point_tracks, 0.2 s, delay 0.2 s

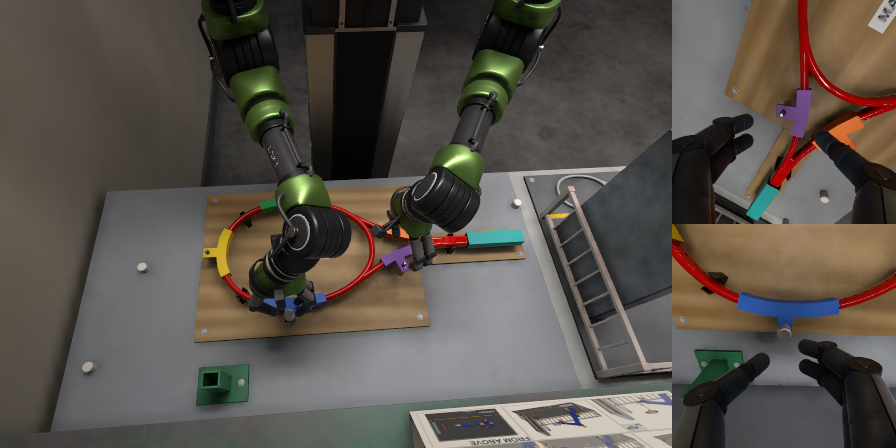R -93 157 713, 1 59 81, 98 -18 11, 29, tips 0 -23 145, 12 23 147, -12 23 146. L 144 47 779, 7 59 81, -43 -71 56, 63, tips 0 41 145, 12 -39 147, -12 -39 147. Base. Camera 825, 2 -46 -89
0: (276.1, 276.5, 0.616)
1: (271.7, 309.8, 0.710)
2: (297.9, 304.5, 0.716)
3: (0.000, -0.023, 0.145)
4: (0.012, 0.023, 0.147)
5: (-0.012, 0.023, 0.146)
10: (411.1, 209.8, 0.683)
11: (395.3, 231.4, 0.802)
12: (417.2, 261.7, 0.756)
13: (0.000, 0.041, 0.145)
14: (0.012, -0.039, 0.147)
15: (-0.012, -0.039, 0.147)
base: (0.000, 0.000, 0.000)

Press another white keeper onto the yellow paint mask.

0: (277.7, 277.2, 0.615)
1: (273.0, 310.4, 0.710)
2: (299.0, 305.1, 0.715)
5: (-0.012, 0.022, 0.147)
10: (412.6, 210.4, 0.683)
11: (396.2, 231.8, 0.803)
12: (418.5, 262.4, 0.756)
13: (0.000, 0.042, 0.145)
14: (0.012, -0.040, 0.147)
15: (-0.012, -0.040, 0.147)
base: (-0.020, -0.023, 0.045)
